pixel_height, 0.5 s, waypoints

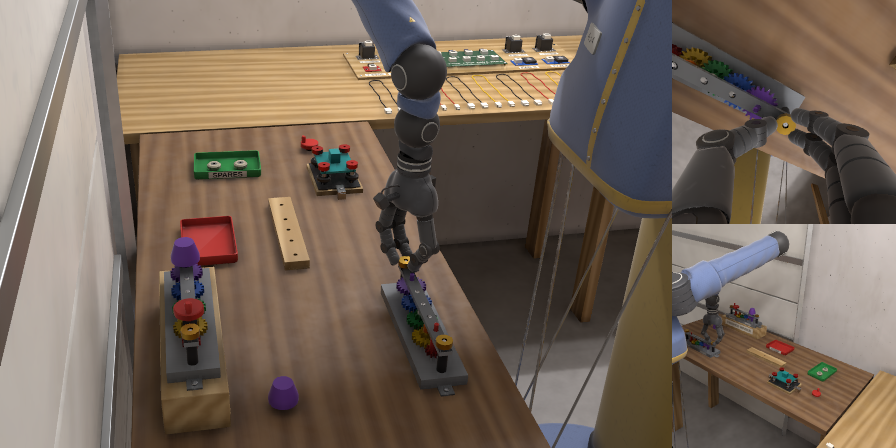R 148 823 1311, 0 100 0, -58 0 81, 15, tips 0 -20 177, 15 18 178, -15 17 178. Base. Camera 915, 1 50 87, 100 -2 0

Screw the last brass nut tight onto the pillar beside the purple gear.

R405256091500610501485t500510496i500493498m500494498 B500500500
